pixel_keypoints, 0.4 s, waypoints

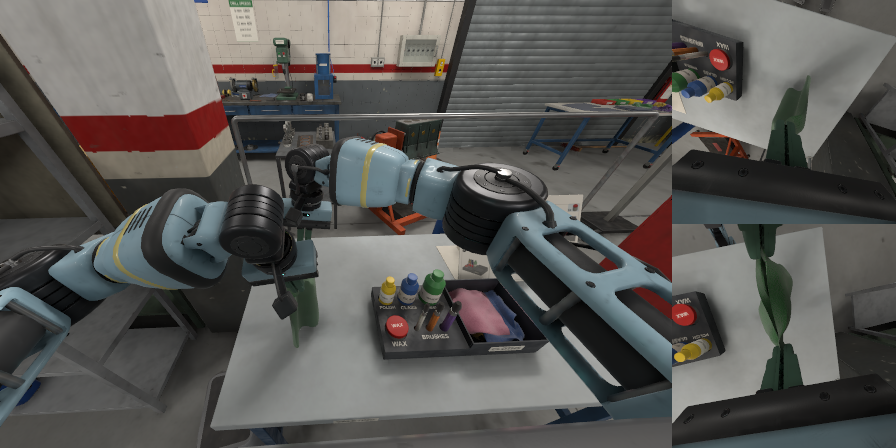R -79 60 546, -12 86 50, -99 -7 -12, 3. L -76 121 443, 12 59 80, -99 15 3, 2. Base. Camera 1455, 0 -79 -62

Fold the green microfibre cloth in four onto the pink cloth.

R470469500473535501460534499 L441547500454591500467589500 B500500500
